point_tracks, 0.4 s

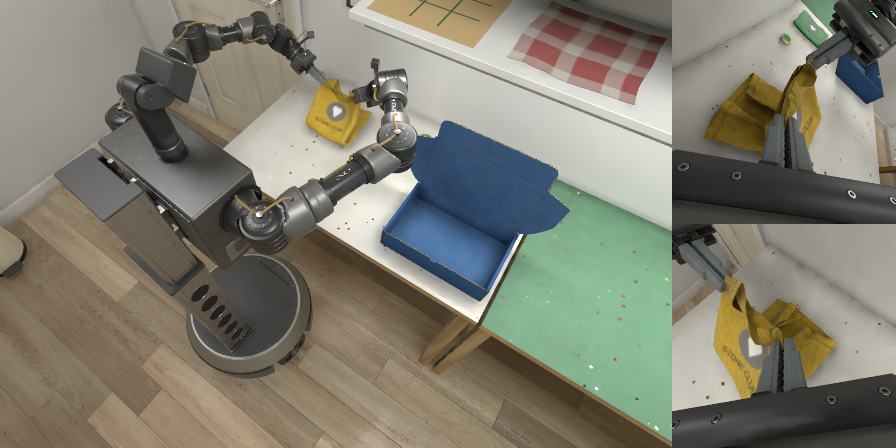R 81 -450 1332, -35 -18 92, 90 -32 28, 3. L -46 -524 1379, 73 65 20, -30 57 -76, 4. Base. Camera 1060, -1 -51 -86
0: (373.0, 90.6, 1.222)
1: (355.0, 96.3, 1.329)
2: (360.8, 94.8, 1.335)
10: (297.6, 55.6, 1.355)
11: (321.3, 80.7, 1.370)
12: (323.4, 78.9, 1.388)
base: (0.000, 0.000, 0.000)

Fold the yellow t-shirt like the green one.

0: (375.1, 90.8, 1.248)
1: (358.6, 96.0, 1.357)
2: (363.8, 95.8, 1.363)
10: (302.2, 56.8, 1.381)
11: (325.7, 81.2, 1.396)
12: (326.9, 80.2, 1.417)
